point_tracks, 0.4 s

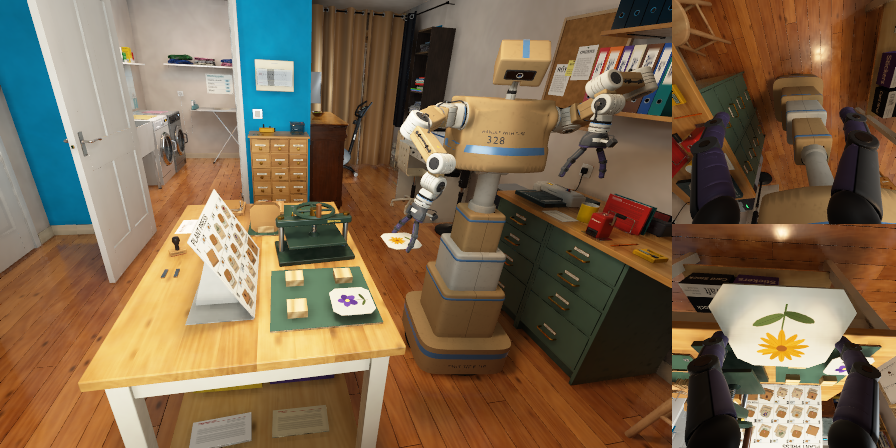R 243 59 1201, -41 86 31, 19 41 -89, 125, tips 0 -74 146, 0 68 147. L 886 -180 1166, -4 91 41, -100 -3 -5, 126, tips 0 75 146, 0 -74 147. Base. Camera 1464, 5 -91 -41
0: (416.4, 210.7, 1.164)
1: (393.9, 230.4, 1.266)
2: (408.3, 248.3, 1.137)
3: (0.000, -0.074, 0.146)
4: (0.000, 0.068, 0.147)
10: (593.8, 139.0, 1.116)
11: (561.7, 172.2, 1.162)
12: (600.7, 173.6, 1.170)
13: (0.000, 0.075, 0.146)
14: (0.000, -0.074, 0.147)
base: (0.000, 0.000, 0.000)

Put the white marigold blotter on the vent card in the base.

0: (416.1, 211.0, 1.164)
1: (394.3, 231.5, 1.259)
2: (407.2, 247.6, 1.144)
3: (0.000, -0.061, 0.150)
4: (0.000, 0.051, 0.150)
10: (593.4, 139.1, 1.116)
11: (561.3, 172.3, 1.162)
12: (600.3, 173.7, 1.169)
base: (-0.103, -0.007, 0.039)
